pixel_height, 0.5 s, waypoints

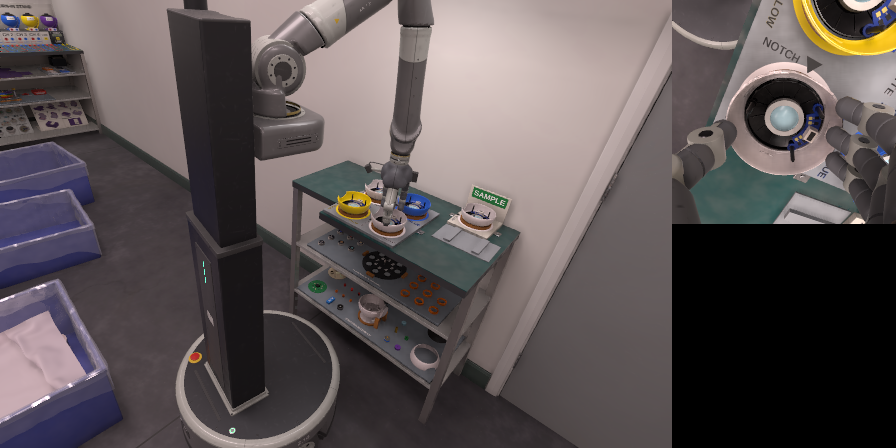R 233 597 1067, 0 100 0, 29 0 96, 86, tips 0 -58 175, 30 56 178, 0 52 178, -30 56 178. Base. Camera 674, 5 53 85, 100 -9 0

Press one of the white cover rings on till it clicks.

R389208084500500500511t500499501i500500500m500510500r500500501 B500500500
